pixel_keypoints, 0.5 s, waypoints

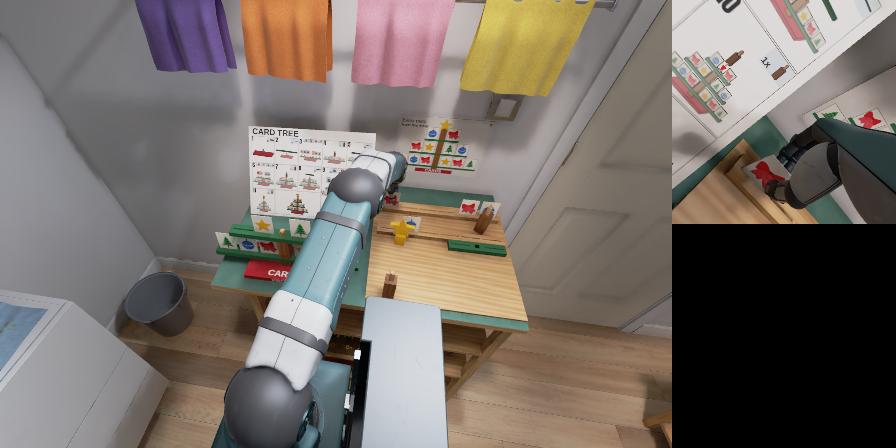R 197 -101 1094, 17 69 70, 16 -72 68, 20, tips 16 29 124, 21 64 126, 4 64 125. Base. Head -80 47. Camera 1650, 0 -68 -73

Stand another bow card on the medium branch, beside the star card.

R553414501555460505555452498t500505500i500494500m500495500 B500500500
